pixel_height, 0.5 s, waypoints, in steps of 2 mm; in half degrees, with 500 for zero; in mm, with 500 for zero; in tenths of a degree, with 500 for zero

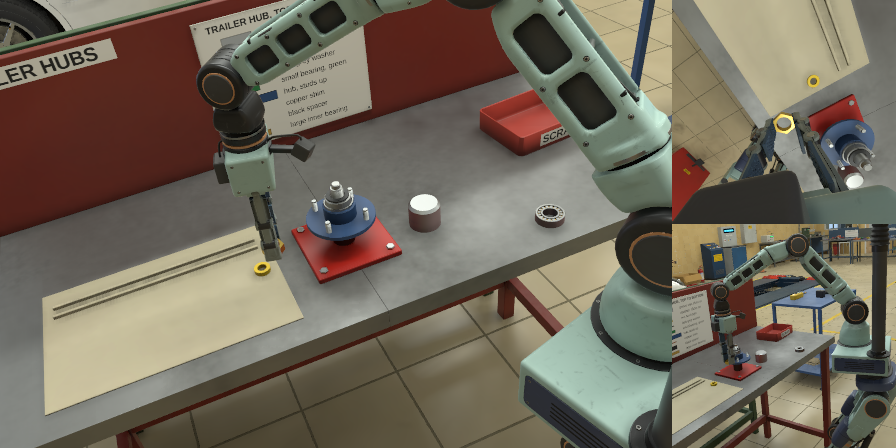R -186 629 764, 0 100 0, -12 0 99, 31. Base. Camera 1619, -8 62 78, 99 13 0

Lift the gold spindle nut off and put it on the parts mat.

R273293444500535501469 B500500500
